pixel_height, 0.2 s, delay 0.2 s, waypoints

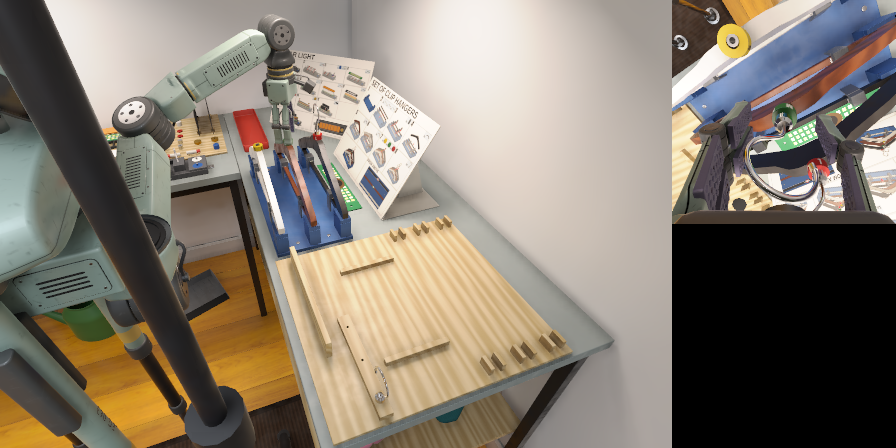R -143 447 946, 0 100 0, 19 1 98, 62. Base. Camera 681, -2 63 77, 100 3 0

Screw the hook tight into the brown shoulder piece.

R286131234500401500500 B500500500
